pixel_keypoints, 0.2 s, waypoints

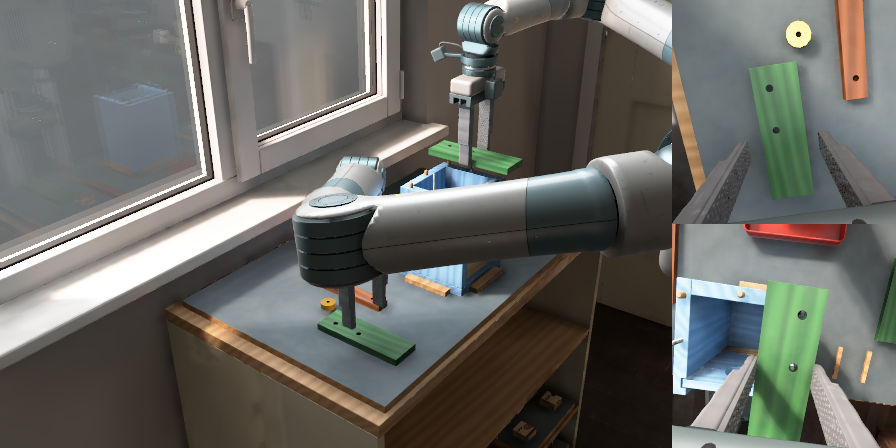R 280 -143 1472, 4 89 46, 65 -37 66, 58. L 51 154 1311, 4 89 46, 65 -37 66, 76. Base. Camera 816, -4 -89 -45

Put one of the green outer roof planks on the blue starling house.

R639317504627409506644395501 L526540500543609500510645500 B500500500
